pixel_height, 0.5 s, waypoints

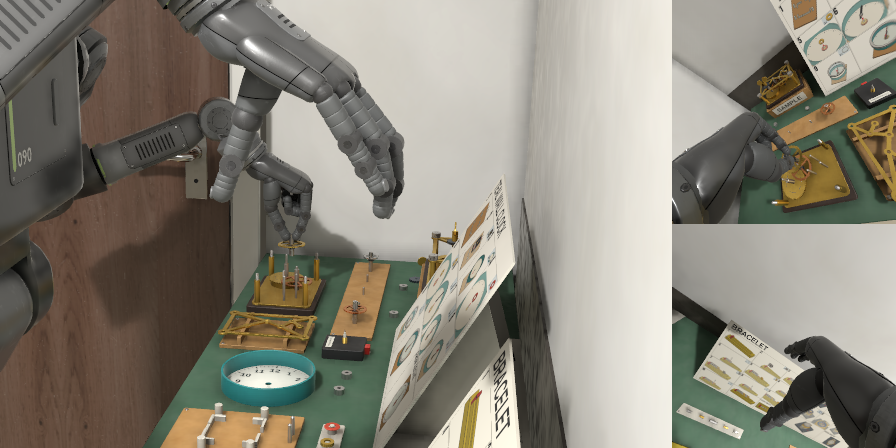R -20 186 714, 0 100 0, 99 0 -13, 96, tips 15 -12 123, 21 106 124, 4 106 125, -13 107 122, -28 104 102. L -63 497 1627, 7 100 0, -100 7 -4, 0, tips 16 -38 124, 16 -54 125, 7 -44 64, -10 -42 58, -22 -41 52. Base. Camera 621, 1 28 96, 100 -2 0

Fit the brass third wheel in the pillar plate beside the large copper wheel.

R303189434500500500500t500500500 L284235118500500501501t499495501i501503501m499501510r500502508l501503508 B500500500
